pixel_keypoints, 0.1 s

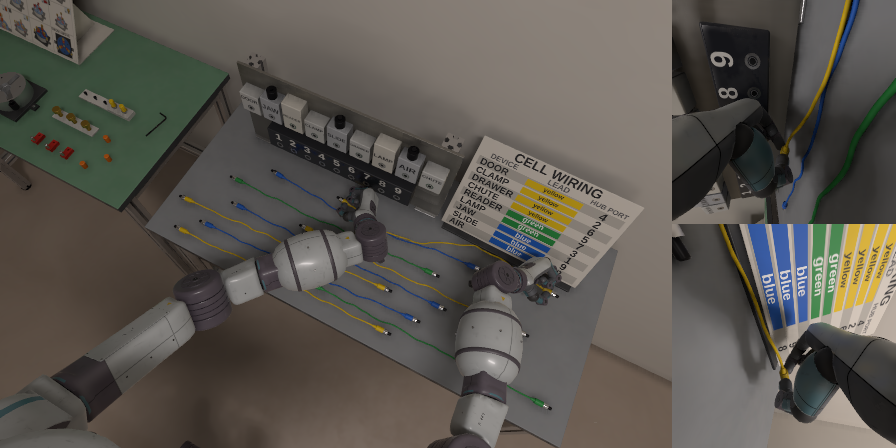R 595 189 1269, 68 63 38, 57 -78 28, 1, tips 24 42 133, 27 72 135, 9 56 78. L 25 -71 1406, -64 -17 75, -54 79 -29, 0, tips 24 -43 134, 27 -72 135, 9 -56 79. Base. Camera 1279, 0 -42 -91

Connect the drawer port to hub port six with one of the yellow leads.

R691562500712603501714598500t501505498i501494497m500500501 L534474513507468513509463511t501488494i502511494m500500500 B500500500
